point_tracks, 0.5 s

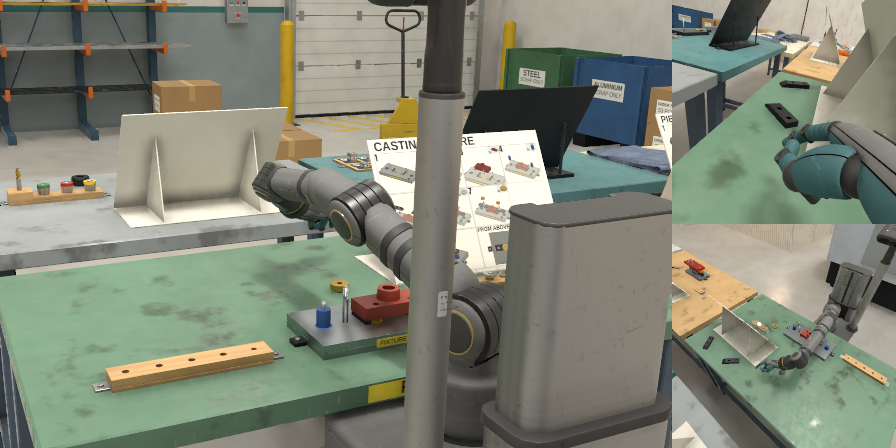R -55 17 1801, -16 64 75, 94 -12 31, 0, tips 27 67 79, 24 93 102, 4 34 54. Base. Camera 578, 2 -96 -28
0: (317.3, 193.5, 1.711)
1: (304.4, 231.7, 1.798)
2: (313.4, 230.5, 1.804)
3: (0.027, 0.067, 0.079)
4: (0.024, 0.093, 0.102)
5: (0.004, 0.034, 0.054)
base: (0.000, 0.000, 0.000)

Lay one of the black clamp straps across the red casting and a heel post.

0: (349.9, 197.7, 1.765)
1: (335.8, 234.6, 1.852)
2: (344.4, 233.4, 1.858)
3: (0.027, 0.066, 0.079)
4: (0.024, 0.092, 0.102)
5: (0.005, 0.034, 0.053)
